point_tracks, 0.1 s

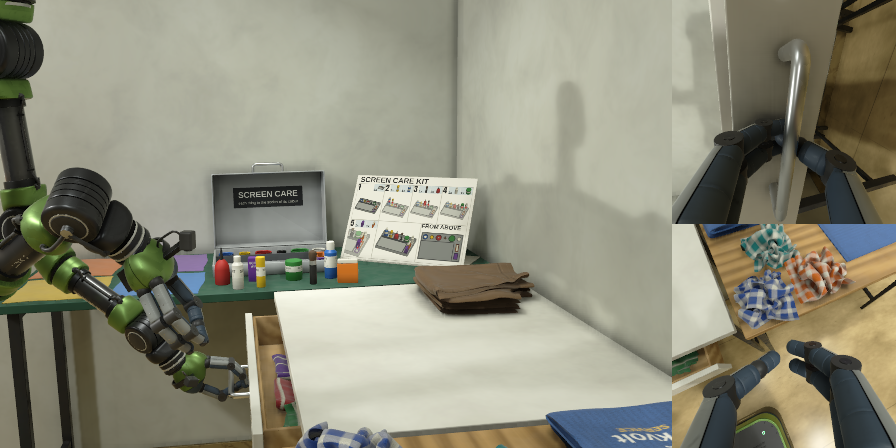R -193 154 998, 55 83 -3, -23 12 -97, 8, tips 0 -13 146, 12 11 147, -12 12 147. L -201 346 1587, 96 24 17, -26 96 12, 0, tips 0 -1 140, 12 -1 142, -12 1 143. Base. Camera 1326, -2 -99 -17
0: (146.7, 262.4, 1.001)
1: (198.4, 332.9, 1.012)
2: (190.1, 338.4, 0.985)
3: (0.000, -0.013, 0.146)
4: (0.012, 0.011, 0.147)
5: (-0.012, 0.012, 0.147)
10: (188.2, 370.6, 1.566)
11: (241.7, 386.1, 1.588)
12: (243.9, 377.5, 1.586)
13: (0.000, -0.001, 0.140)
14: (0.012, -0.001, 0.142)
15: (-0.012, 0.001, 0.143)
base: (0.000, 0.000, 0.000)

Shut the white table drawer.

0: (147.1, 262.5, 1.002)
1: (198.9, 333.1, 1.012)
2: (190.5, 338.5, 0.985)
3: (0.000, -0.013, 0.145)
4: (0.012, 0.012, 0.147)
5: (-0.012, 0.012, 0.146)
10: (204.1, 368.8, 1.569)
11: (257.4, 384.2, 1.591)
12: (259.7, 375.5, 1.588)
13: (0.000, -0.020, 0.126)
14: (0.012, 0.013, 0.135)
15: (-0.012, 0.016, 0.134)
